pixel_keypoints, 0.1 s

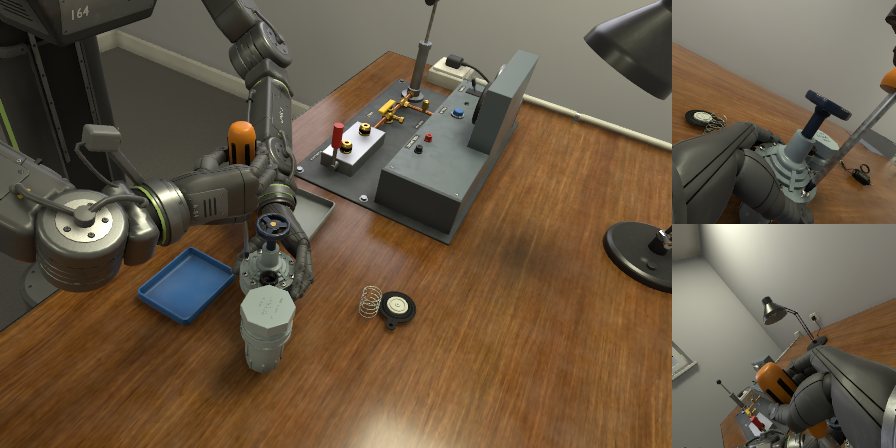R -103 -81 550, 8 -56 83, 99 12 -2, 11, tips 13 27 104, 20 51 105, 5 51 105, -8 34 53, -17 33 48. L -94 73 646, -43 77 -47, -90 -36 23, 71, tips 12 1 104, 18 -86 105, 3 -78 107, -11 -77 103, -23 -77 90. Camera 566, 12 -73 -67

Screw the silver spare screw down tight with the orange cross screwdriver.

R375478504401394503418397503t503522492i499490497m500490495r500500498l500501499 L470479501404565499454598504t500480501i499508502m500514499r501501500l500500500
